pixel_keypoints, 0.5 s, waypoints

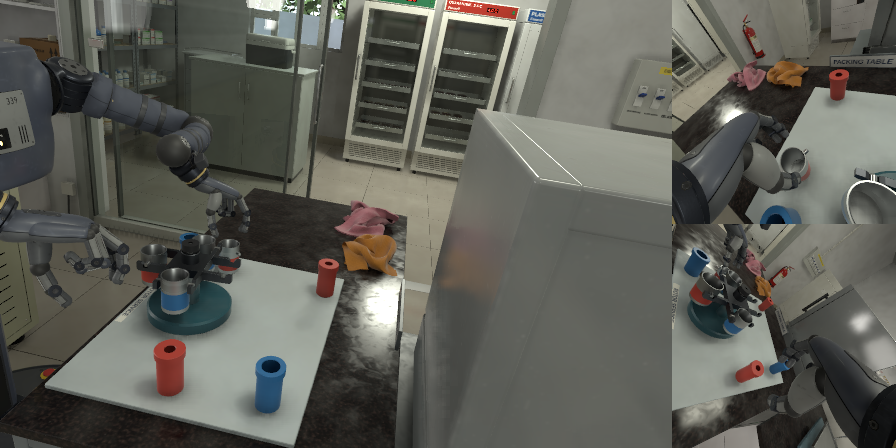R -342 85 623, 22 90 37, 73 -40 55, 52, tips 15 13 124, 24 80 125, 6 80 125, -10 40 66, -21 39 59. L -257 13 1078, 7 98 18, -77 16 -62, 57, tips 15 -11 125, 24 -83 125, 6 -83 125, -10 -40 66, -21 -39 59. Camera 599, 13 -91 -40

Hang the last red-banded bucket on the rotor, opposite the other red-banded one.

R216472500229608502279573498t500500500i500500500m500500500r500500500l501500500 L387456515376534513408524516t500503500i500498500m500497500r500500500l500500500
